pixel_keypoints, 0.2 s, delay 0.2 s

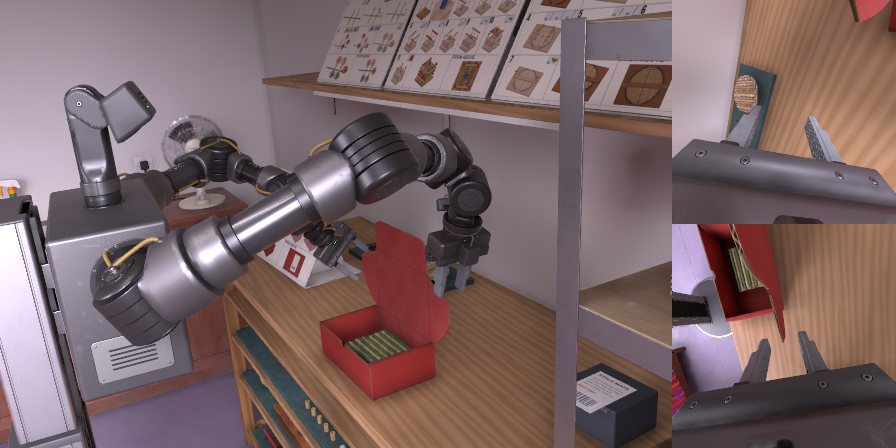R 217 118 1202, -6 85 52, 89 -19 42, 40. L 66 106 1631, 73 57 37, -57 81 -13, 62. Base. Camera 720, -9 -95 -30

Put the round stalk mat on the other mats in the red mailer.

R622512500 L518524537548564548559522539 B500500500
